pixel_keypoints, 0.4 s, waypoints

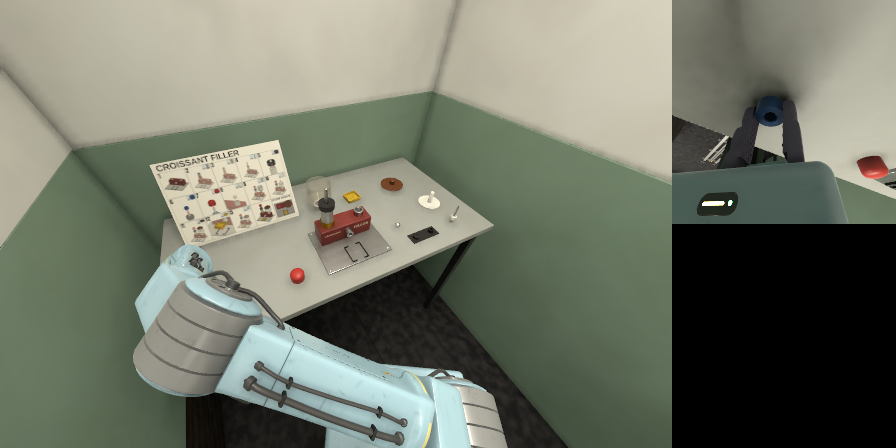R -337 233 653, 1 70 71, 18 -70 69, 28. Base. Head 5 45. Camera 646, 0 -70 -71

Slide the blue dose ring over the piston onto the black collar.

R361571456378612476382601447 B500500500 E500500
